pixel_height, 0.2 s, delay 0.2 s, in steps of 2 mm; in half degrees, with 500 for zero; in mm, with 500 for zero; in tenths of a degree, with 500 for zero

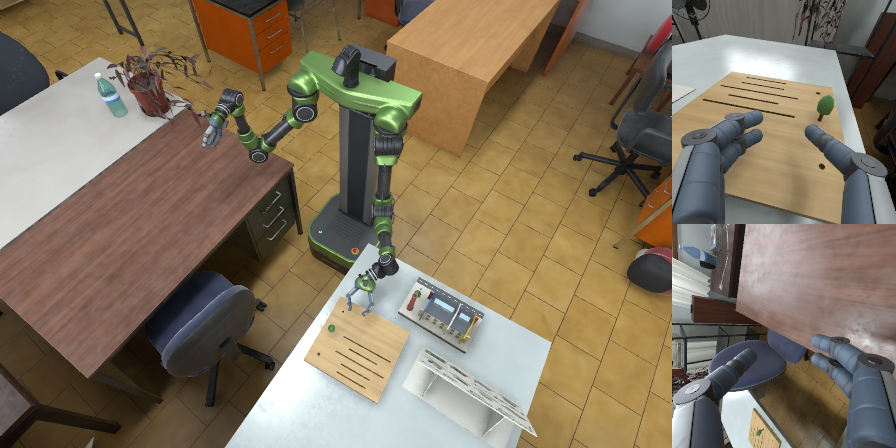R -585 1229 1244, -46 71 -54, 11 65 75, 60, tips 0 -39 145, 12 38 146, -12 38 146. L 75 1547 583, -31 36 -88, -94 1 34, 46, tips 0 32 145, 12 -31 146, -12 -31 147. Base. Camera 2386, -1 84 55, 100 1 0

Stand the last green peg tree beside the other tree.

R208143579500500500501t500500500i500500500m500500500 L337318414499524502501t500500500i500500500m500500500 B500500500
